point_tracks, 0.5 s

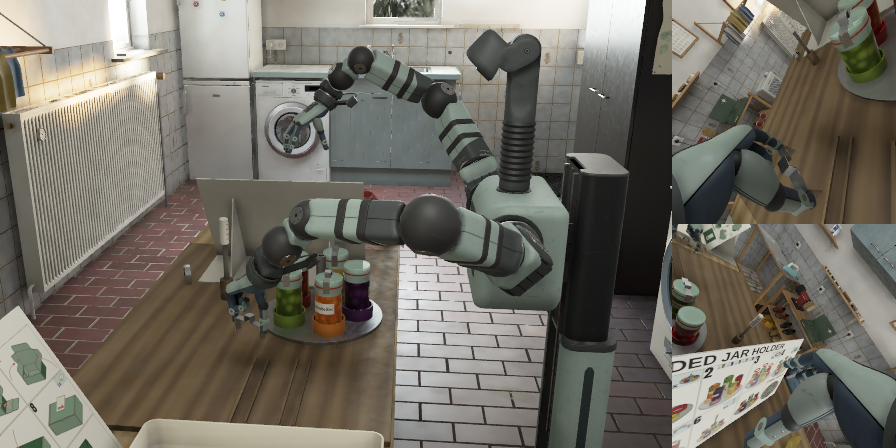R -73 -195 1803, 0 95 31, -94 10 -32, 81, tips 13 -10 103, 18 89 104, 3 90 105, -11 90 102. L -162 182 1310, -1 95 31, 79 20 -58, 41, tips 12 -3 105, 13 -74 105, 5 -38 53, -8 -36 47. Base. Camera 720, 0 -95 -31
0: (305.9, 99.9, 1.765)
1: (325.0, 145.6, 1.819)
2: (287.5, 148.3, 1.787)
3: (0.013, -0.010, 0.103)
4: (0.018, 0.089, 0.104)
5: (0.003, 0.090, 0.105)
6: (-0.011, 0.090, 0.102)
10: (246.2, 260.5, 1.273)
11: (259.9, 325.3, 1.292)
12: (236.4, 316.3, 1.327)
13: (0.012, -0.003, 0.105)
14: (0.013, -0.074, 0.105)
15: (0.005, -0.038, 0.053)
16: (-0.008, -0.036, 0.047)
base: (0.000, 0.000, 0.000)

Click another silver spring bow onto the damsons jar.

0: (306.0, 99.9, 1.766)
1: (325.0, 145.6, 1.820)
2: (287.6, 148.3, 1.787)
10: (287.8, 220.9, 1.347)
11: (294.5, 282.7, 1.366)
12: (282.9, 275.2, 1.402)
13: (0.014, -0.036, 0.100)
14: (0.015, -0.042, 0.099)
16: (-0.008, -0.035, 0.048)
